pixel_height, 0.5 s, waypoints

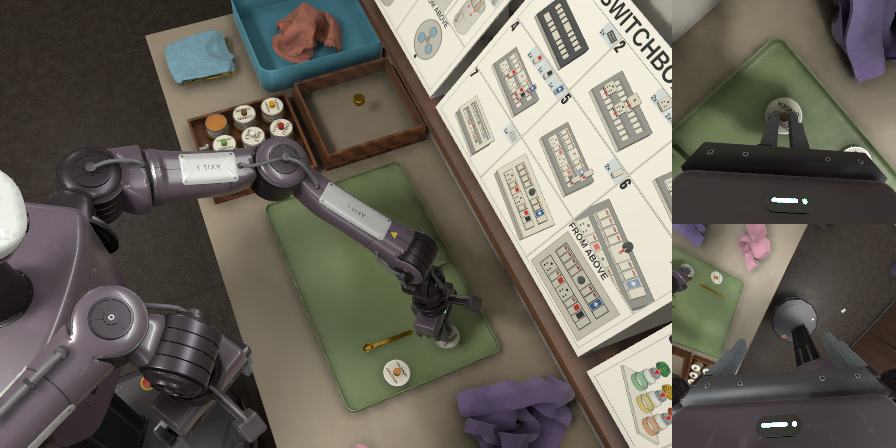R -145 836 201, 0 100 0, -58 0 -81, 110. L 246 1299 465, 34 93 -15, -41 0 -91, 13. Base. Camera 1327, 1 87 49, 100 -1 0

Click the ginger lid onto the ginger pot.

R212403491 L395283074495500502487 B500500500
